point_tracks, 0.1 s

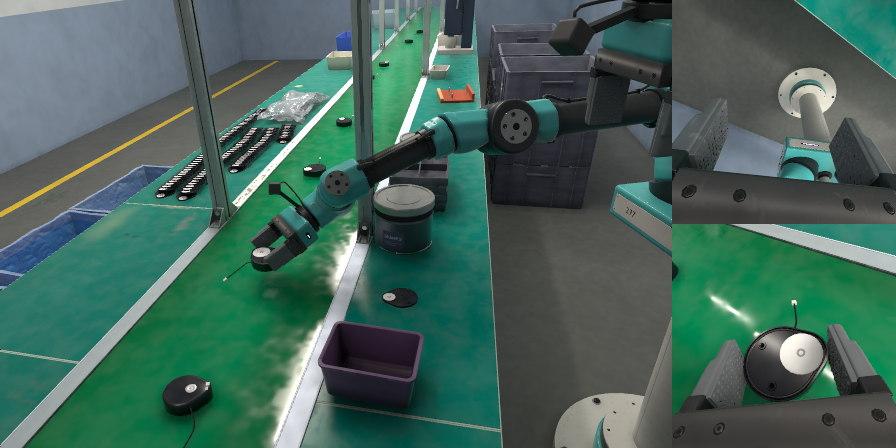R -145 58 1019, -77 63 -13, -47 -40 79, 73. L 304 -99 495, 5 88 47, -12 -46 88, 94. Camera 591, -5 -88 -47
0: (310.1, 215.1, 1.036)
1: (273.6, 261.4, 0.983)
2: (257.7, 241.3, 1.056)
10: (667.1, -5.6, 0.438)
11: (601.3, 110.2, 0.545)
12: (676.7, 143.1, 0.445)

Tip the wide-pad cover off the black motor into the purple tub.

0: (311.1, 211.3, 1.023)
1: (274.9, 257.9, 0.980)
2: (260.2, 241.4, 1.033)
10: (667.3, -5.7, 0.438)
11: (601.4, 110.1, 0.545)
12: (676.9, 143.1, 0.445)
